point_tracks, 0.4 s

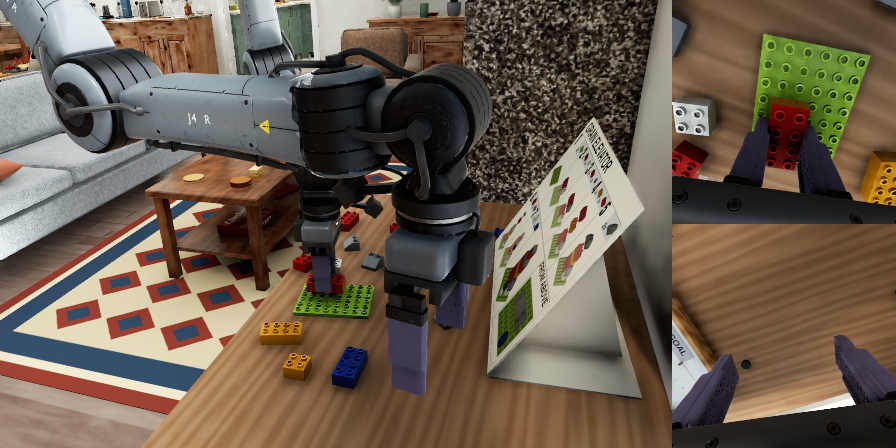R 87 108 496, 5 91 41, 50 -38 78, 94. L -18 96 952, 5 91 41, -17 41 -89, 30. Base. Camera 1266, -5 -91 -41
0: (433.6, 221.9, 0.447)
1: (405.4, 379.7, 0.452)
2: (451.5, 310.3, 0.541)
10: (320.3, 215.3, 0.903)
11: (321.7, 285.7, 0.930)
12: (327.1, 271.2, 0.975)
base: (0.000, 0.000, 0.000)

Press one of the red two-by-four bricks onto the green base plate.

0: (433.5, 221.9, 0.447)
1: (405.4, 379.9, 0.452)
2: (451.5, 310.3, 0.540)
10: (321.1, 216.9, 0.904)
11: (324.2, 282.6, 0.945)
12: (326.3, 276.8, 0.963)
